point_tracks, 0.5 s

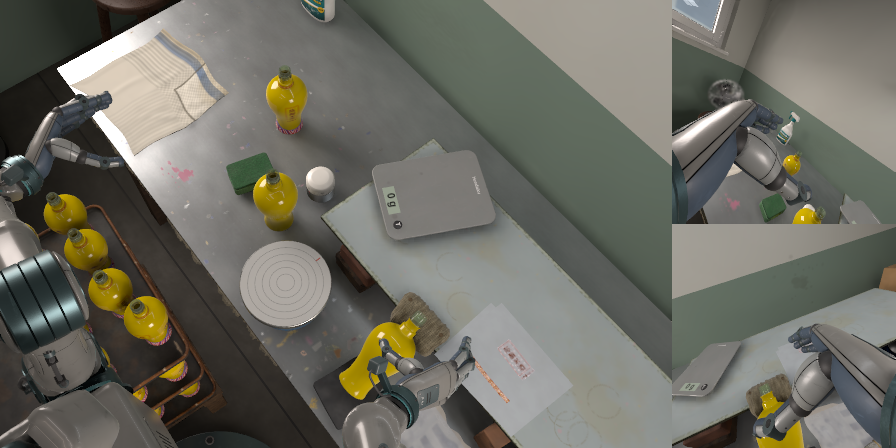R 146 193 1092, -4 -43 90, 100 0 4, 93, tips 15 -20 116, 21 114 113, 4 115 117, -13 115 114, -29 111 91. L -363 -152 1074, 90 -12 42, 23 94 -25, 93, tips 15 10 122, 21 -103 119, 4 -105 123, -13 -106 119, -28 -102 98. Camera 1304, 1 -43 -90
0: (437.8, 390.5, 0.984)
1: (390.0, 342.3, 1.089)
2: (459.0, 341.6, 1.094)
3: (0.015, -0.020, 0.116)
4: (0.021, 0.114, 0.113)
5: (0.004, 0.115, 0.117)
6: (-0.013, 0.115, 0.114)
7: (-0.029, 0.111, 0.091)
10: (26.7, 132.4, 1.025)
11: (114.1, 160.3, 1.061)
12: (103.3, 96.3, 1.088)
13: (0.015, 0.010, 0.122)
14: (0.021, -0.103, 0.119)
15: (0.004, -0.105, 0.123)
16: (-0.013, -0.106, 0.119)
17: (-0.028, -0.102, 0.098)

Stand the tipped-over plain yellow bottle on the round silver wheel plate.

0: (423.4, 404.1, 0.999)
1: (377.4, 354.9, 1.104)
2: (440.1, 373.3, 1.123)
5: (0.004, 0.116, 0.117)
6: (-0.013, 0.116, 0.114)
7: (-0.029, 0.111, 0.092)
10: (26.7, 132.5, 1.025)
11: (114.0, 160.4, 1.061)
12: (103.4, 96.4, 1.088)
